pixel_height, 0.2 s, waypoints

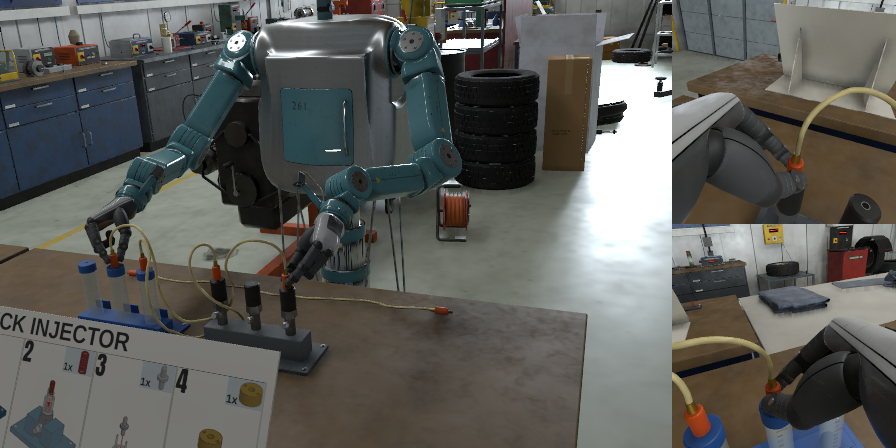R -458 471 1193, 29 67 -69, -87 -11 -47, 1, tips 17 36 124, 16 58 126, 7 45 62. L -106 473 1053, -68 68 -28, -31 8 95, 1, tips 17 -35 124, 16 -58 125, 7 -45 62. Base. Camera 630, -2 34 94, 100 5 0

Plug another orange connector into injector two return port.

R113256157501500500503t501499500i500502500m500500501 L289278156500500500503t501503500i500498501m500500500 B500501500
